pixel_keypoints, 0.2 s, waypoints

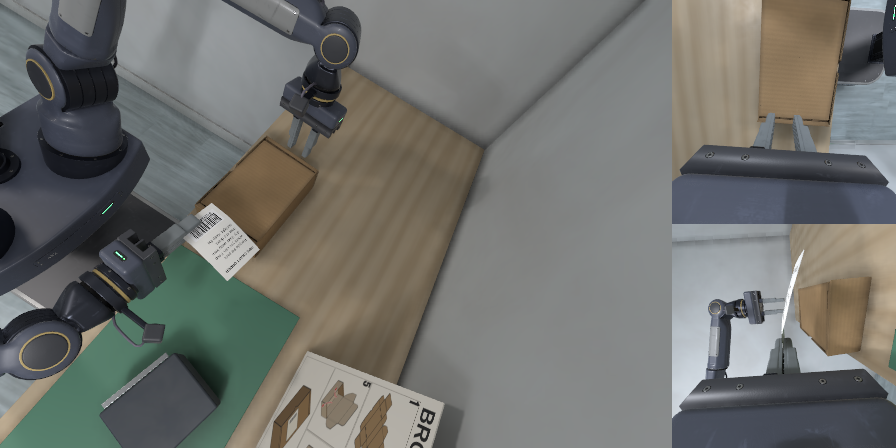R -232 1 504, 53 -62 58, -31 49 81, 0. L -74 -162 653, -35 54 76, -82 -57 3, 25. Base. Camera 1461, 24 -41 -88

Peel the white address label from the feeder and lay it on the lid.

R310538567370461560371470558 L477312487453380489466393489 B500500500
